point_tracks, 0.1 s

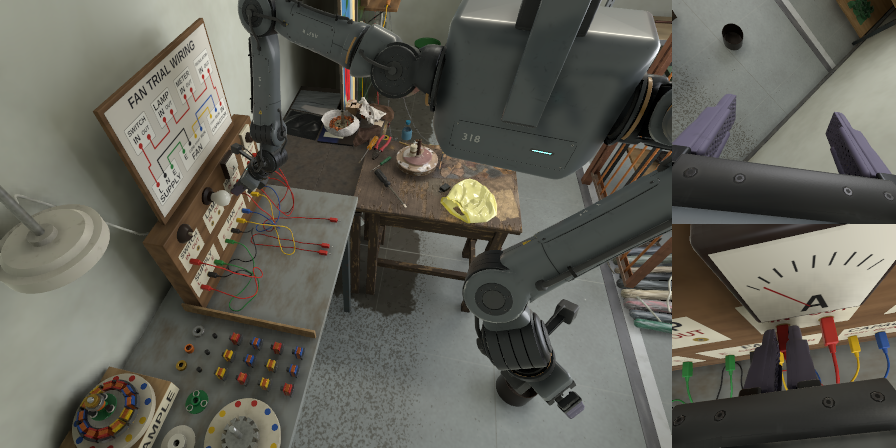R -315 -112 1198, -65 36 67, 23 -75 62, 12. L 348 260 620, 56 53 64, 38 53 -76, 94. Camera 1040, -4 -65 -76
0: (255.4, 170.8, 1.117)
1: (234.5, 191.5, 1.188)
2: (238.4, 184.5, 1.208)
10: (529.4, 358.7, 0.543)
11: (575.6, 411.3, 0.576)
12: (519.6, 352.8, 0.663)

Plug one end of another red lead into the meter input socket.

0: (255.7, 171.3, 1.118)
1: (233.5, 193.2, 1.183)
2: (239.2, 183.0, 1.212)
10: (528.8, 358.7, 0.542)
11: (574.9, 411.2, 0.576)
12: (519.0, 352.8, 0.663)
